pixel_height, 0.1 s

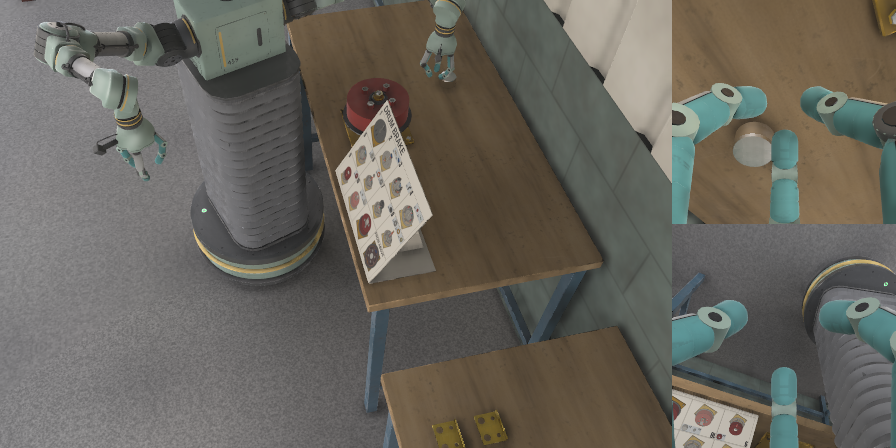R -470 1194 1091, 1 100 0, -16 0 99, 50, tips 0 -33 147, 28 16 147, -28 17 146. L 320 1380 1667, -5 100 -4, -96 -5 -28, 25, tips 0 20 146, 18 -11 146, -18 -10 146. Base. Camera 1518, 0 80 61, 100 0 0

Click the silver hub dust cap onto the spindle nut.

R145165324500500500501t500500500i500500500m500500500 L442066121503461498499t500500500i500500500m500500500 B500500500
